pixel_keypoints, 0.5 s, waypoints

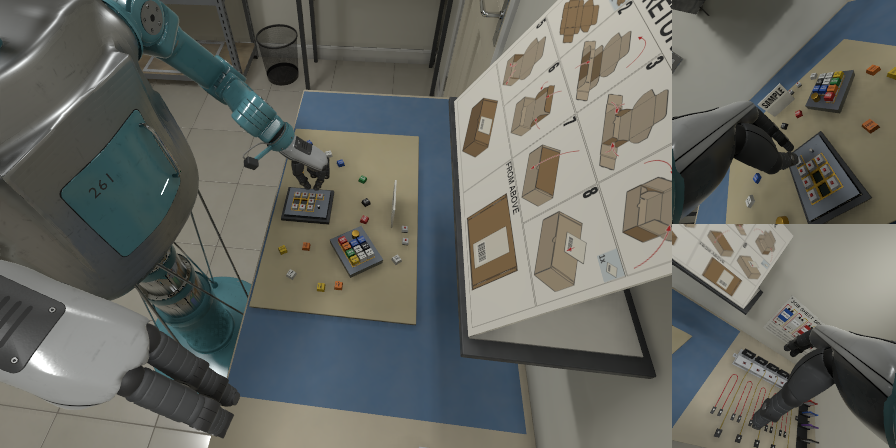R -133 107 281, 3 56 83, 95 25 -20, 96, tips 15 -12 123, 21 106 124, 4 106 125. L -53 -91 937, 3 56 83, -100 -5 7, 0, tips 15 -34 125, 17 -53 126, 6 -43 73. Base. Camera 818, -3 -56 -83

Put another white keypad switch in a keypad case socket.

R204630501 L523362394514426404529423407t500507500i499488500m500500501 B500500500
